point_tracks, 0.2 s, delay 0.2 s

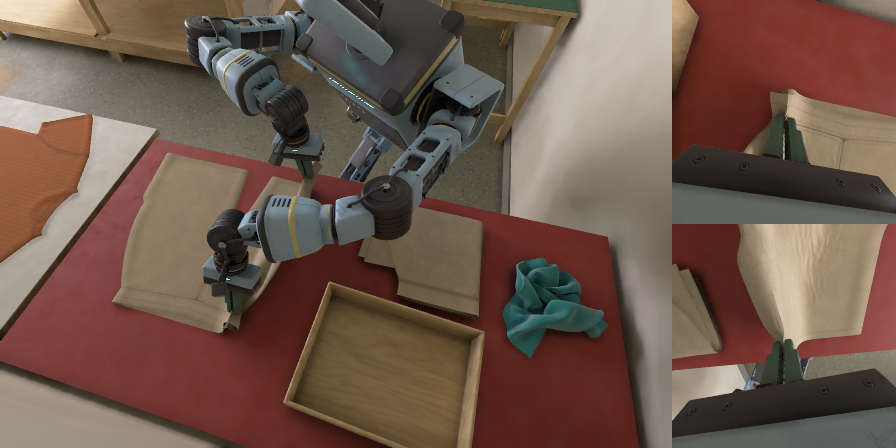R -75 -134 914, 14 56 82, -95 -14 26, 4. L -231 189 792, -11 83 54, -96 -23 15, 5. Base. Camera 833, 0 -53 -85
0: (295.6, 137.6, 0.816)
1: (310.7, 172.6, 0.911)
2: (302.2, 171.7, 0.917)
10: (230.9, 265.4, 0.727)
11: (228.5, 304.5, 0.794)
12: (238.3, 307.3, 0.790)
base: (0.000, 0.000, 0.000)

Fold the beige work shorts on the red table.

0: (273.1, 120.8, 0.789)
1: (293.1, 158.6, 0.882)
2: (286.0, 158.2, 0.888)
10: (224.3, 259.3, 0.717)
11: (222.9, 300.1, 0.782)
12: (231.0, 302.5, 0.779)
